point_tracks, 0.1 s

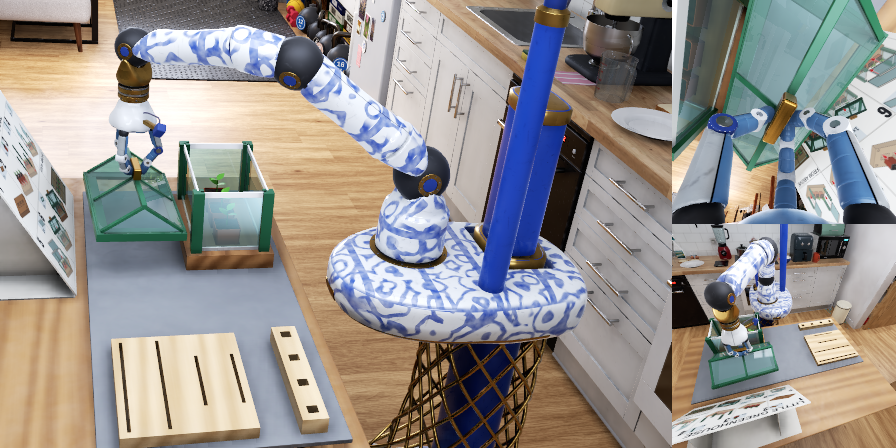R -411 -114 1876, -12 88 47, -96 1 -28, 9, tips 0 -20 147, 10 6 143, -2 6 145. Base. Camera 1873, 12 -88 -46
0: (132.1, 110.8, 1.820)
1: (138.2, 166.4, 1.880)
2: (123.3, 166.3, 1.872)
3: (0.000, -0.020, 0.147)
4: (0.010, 0.006, 0.143)
5: (-0.002, 0.006, 0.145)
base: (0.000, 0.000, 0.000)

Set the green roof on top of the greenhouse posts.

0: (132.7, 82.6, 1.794)
1: (136.8, 139.9, 1.852)
2: (126.5, 139.8, 1.847)
3: (0.000, -0.003, 0.139)
4: (0.002, -0.002, 0.138)
5: (0.009, -0.010, 0.135)
